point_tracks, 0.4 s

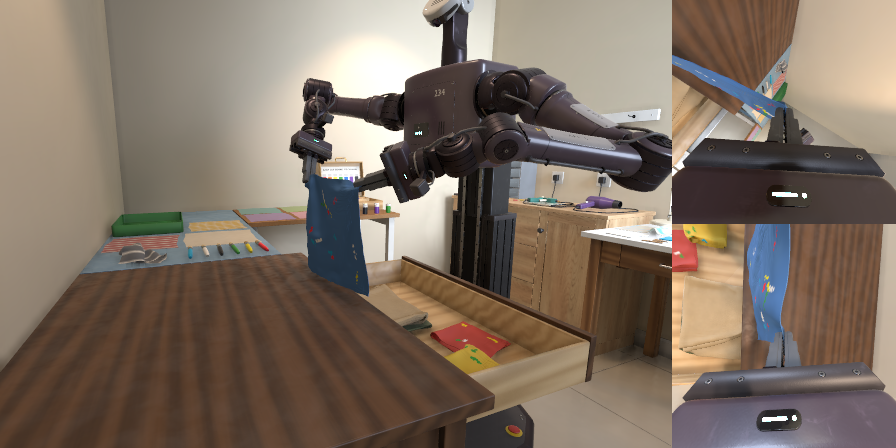R -75 -122 1010, -7 94 -33, -81 -25 -53, 2. L 53 -83 802, -84 22 49, -42 -83 -36, 2. Base. Camera 451, 0 -99 -17
0: (311.2, 139.3, 1.050)
1: (310.4, 179.1, 1.016)
2: (303.5, 176.6, 1.004)
10: (412.9, 167.8, 0.743)
11: (357.8, 179.6, 0.798)
12: (361.8, 188.5, 0.806)
base: (0.000, 0.000, 0.000)

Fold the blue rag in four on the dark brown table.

0: (314.9, 137.8, 1.040)
1: (313.5, 178.0, 1.007)
2: (307.2, 175.6, 0.996)
10: (418.6, 169.0, 0.735)
11: (362.6, 180.5, 0.790)
12: (366.3, 188.9, 0.797)
base: (0.005, 0.089, -0.060)
